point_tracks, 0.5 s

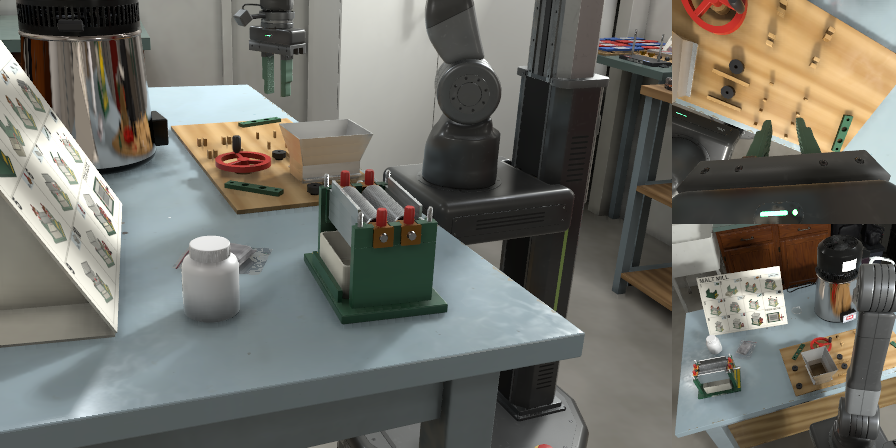R -118 -271 1531, -2 94 35, -78 -24 58, 34. Base. Camera 1256, 3 -93 -36
0: (276.1, 26.6, 1.489)
1: (286.3, 89.8, 1.516)
2: (266.5, 86.1, 1.547)
base: (0.000, 0.000, 0.000)

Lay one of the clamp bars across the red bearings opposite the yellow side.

0: (261.5, 28.6, 1.605)
1: (269.8, 87.4, 1.631)
2: (254.7, 83.3, 1.668)
